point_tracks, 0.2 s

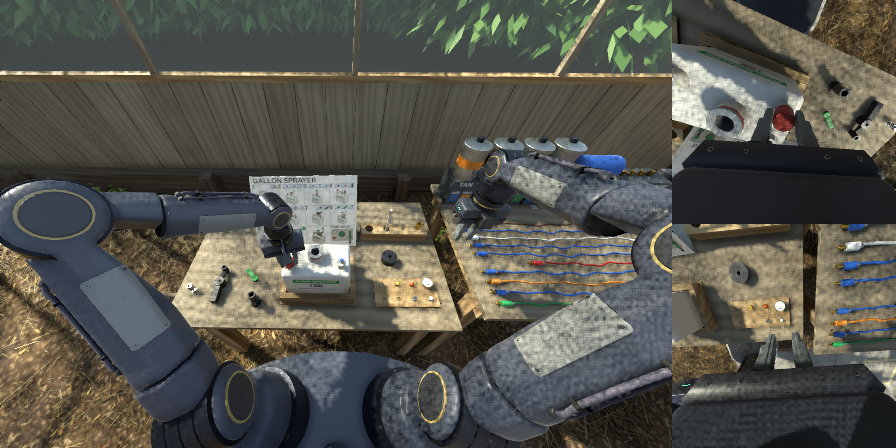R 355 31 625, -1 66 75, 100 1 0, 22. L -145 115 688, 0 65 76, -97 20 -17, 30. Base. Head 0 49. Camera 798, 0 -66 -75
0: (484.3, 202.9, 0.534)
1: (454.9, 234.1, 0.625)
2: (470.0, 234.2, 0.625)
10: (280.6, 236.9, 0.597)
11: (279.6, 262.4, 0.684)
12: (296.0, 258.7, 0.692)
base: (0.000, 0.000, 0.000)
head: (0.000, 0.851)

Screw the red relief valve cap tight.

0: (484.4, 202.9, 0.534)
1: (454.9, 234.1, 0.625)
2: (470.1, 234.2, 0.625)
10: (280.7, 236.9, 0.598)
11: (284.6, 261.4, 0.687)
12: (291.4, 259.9, 0.690)
